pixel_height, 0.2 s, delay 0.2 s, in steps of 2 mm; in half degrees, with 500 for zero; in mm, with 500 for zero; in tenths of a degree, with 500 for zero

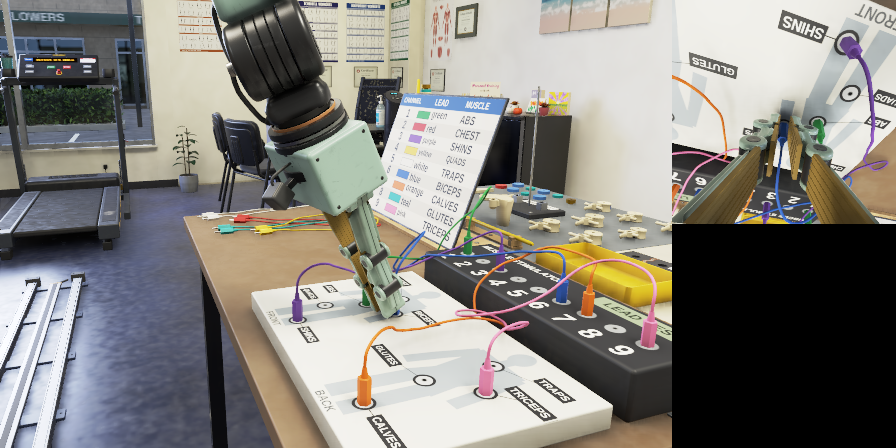R 62 277 695, 37 90 22, -50 0 87, 12. Base. Camera 1117, 0 25 97, 100 0 0

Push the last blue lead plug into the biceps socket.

R382294420499500501515 B500500500
